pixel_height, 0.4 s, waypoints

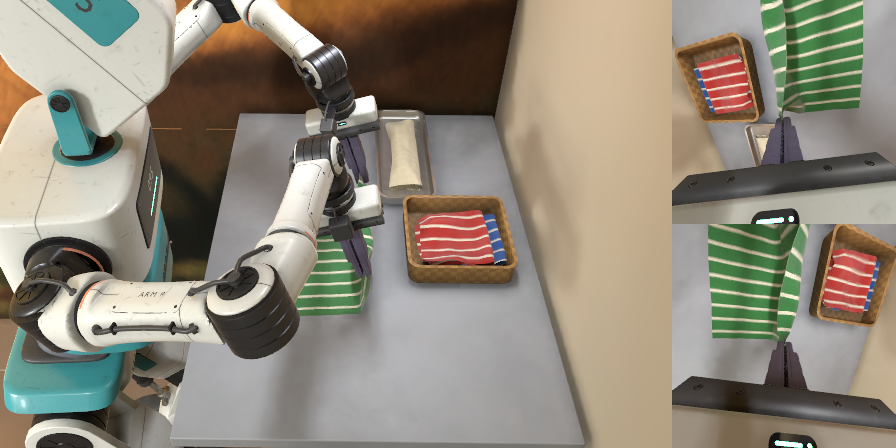R 47 825 769, 28 96 6, 96 -28 0, 3. L 51 817 1010, 27 96 5, -96 27 1, 2. Base. Camera 938, 0 68 73, 100 0 0

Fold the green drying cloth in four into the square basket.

R366272099500500500499 L364180108500500500498 B500500500
